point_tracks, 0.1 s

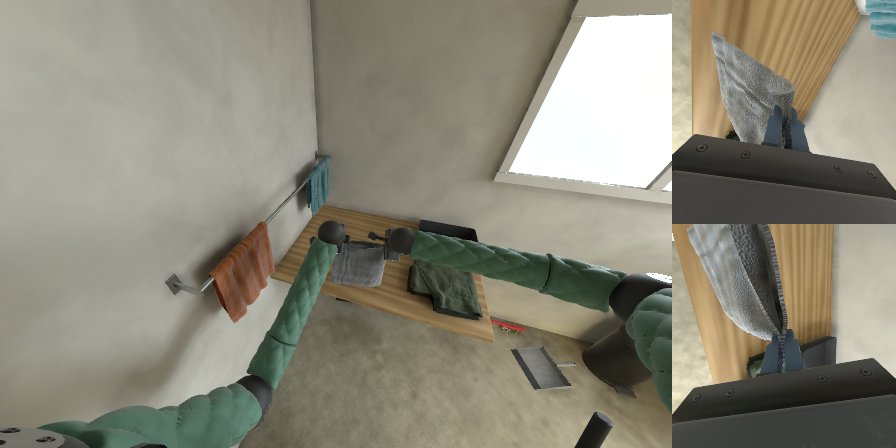R 201 94 906, -4 19 98, 10 -98 19, 5. L 28 76 927, 21 21 95, 11 -98 19, 7. Base. Head 9 37. Camera 1705, 0 -79 -61
0: (393.3, 243.2, 0.788)
1: (384.4, 249.2, 0.904)
2: (384.8, 243.0, 0.909)
10: (335.7, 236.8, 0.812)
11: (342.0, 238.1, 0.930)
12: (341.3, 244.5, 0.924)
base: (0.000, 0.000, 0.000)
head: (0.150, 0.650)

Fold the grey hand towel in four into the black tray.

0: (397.6, 231.7, 0.773)
1: (387.5, 240.8, 0.886)
2: (387.7, 235.9, 0.891)
10: (338.6, 226.8, 0.792)
11: (343.8, 231.5, 0.909)
12: (343.3, 237.7, 0.902)
